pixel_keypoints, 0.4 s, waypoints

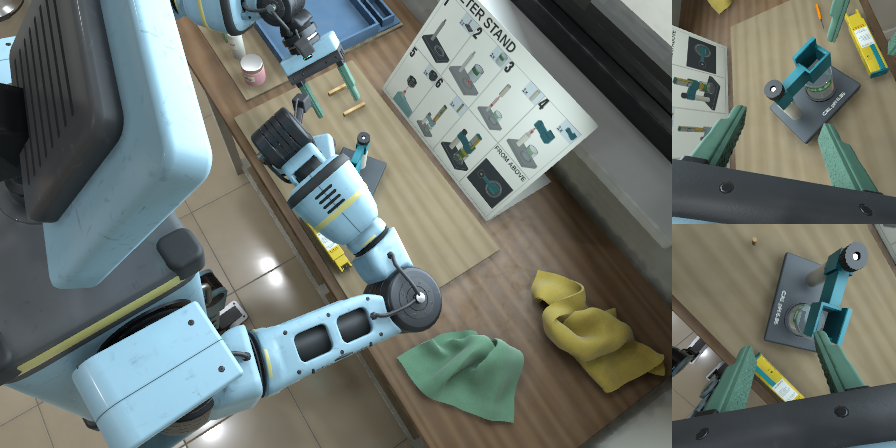R -34 -110 909, 23 9 97, 96 -17 -21, 56. L 2 -242 929, 48 75 45, -87 34 35, 70. Base. Camera 965, 1 -37 -93

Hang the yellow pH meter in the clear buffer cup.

R458388532457440517493421528 L460230520475329492513290508 B500500500
